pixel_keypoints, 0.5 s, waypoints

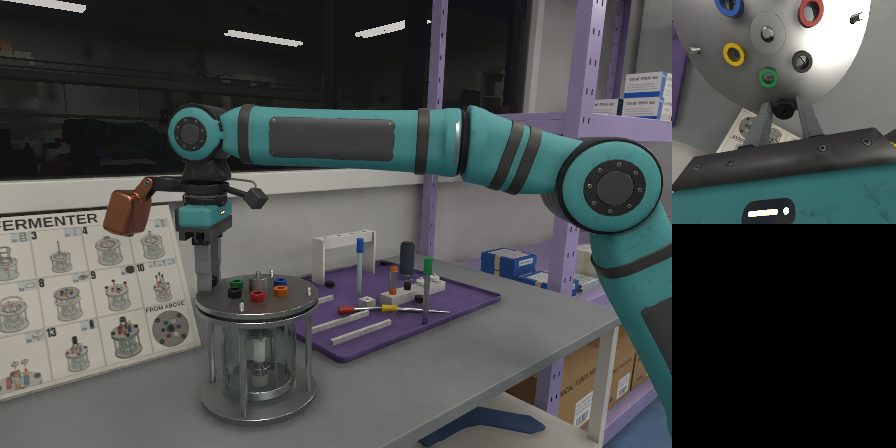R -199 86 722, -2 98 19, -6 19 -98, 34. Base. Camera 1212, 2 -98 -19

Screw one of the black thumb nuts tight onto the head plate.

R371468500360576478387584523 B500500500
